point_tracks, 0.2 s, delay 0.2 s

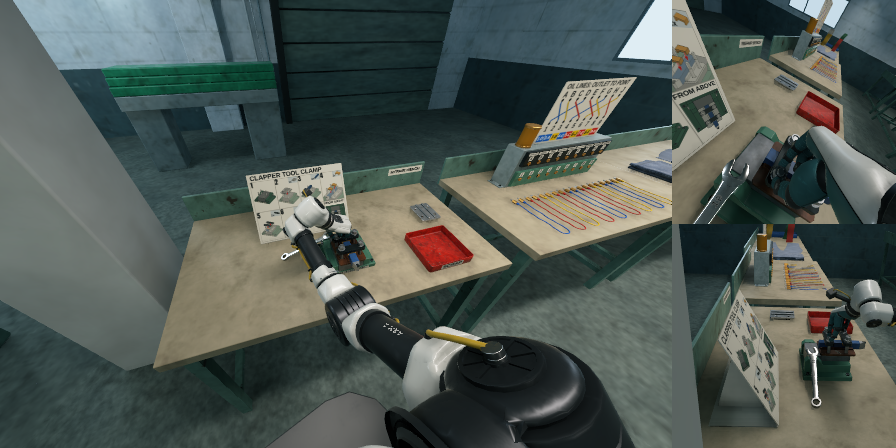R 3 41 844, -8 60 80, 92 -26 29, 5, tips 15 32 124, 16 61 125, 6 44 71, -10 40 63, -21 40 57. Base. Camera 1568, 0 -76 -65
0: (338.7, 213.8, 0.748)
1: (332.6, 234.7, 0.840)
2: (338.7, 232.9, 0.847)
3: (0.015, 0.032, 0.124)
4: (0.016, 0.061, 0.125)
5: (0.006, 0.044, 0.071)
6: (-0.010, 0.040, 0.063)
7: (-0.021, 0.040, 0.057)
base: (0.000, 0.000, 0.000)

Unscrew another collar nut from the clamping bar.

0: (340.7, 210.1, 0.760)
1: (334.3, 235.3, 0.838)
2: (336.8, 232.1, 0.851)
3: (0.016, 0.046, 0.119)
4: (0.018, 0.045, 0.119)
5: (0.007, 0.044, 0.066)
6: (-0.010, 0.040, 0.059)
7: (-0.021, 0.040, 0.054)
